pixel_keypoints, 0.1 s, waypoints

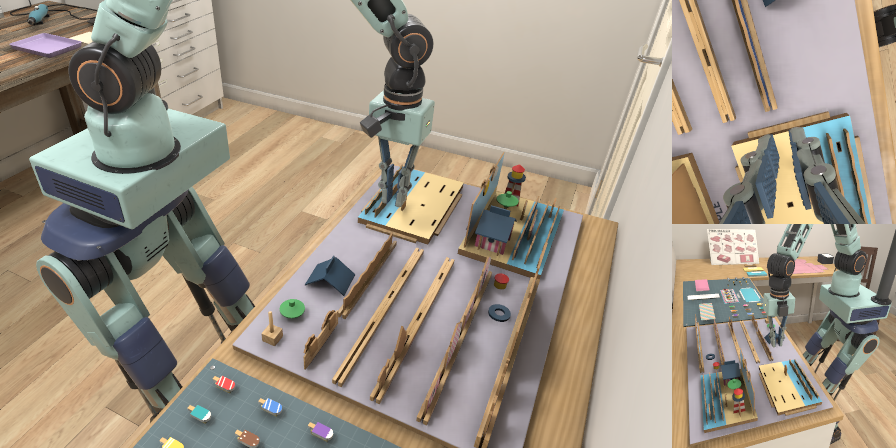R 108 -57 980, -1 80 60, -89 -28 37, 14. Base. Camera 662, 1 -80 -60

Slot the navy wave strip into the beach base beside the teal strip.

R546416442550508445534500446 B500501500
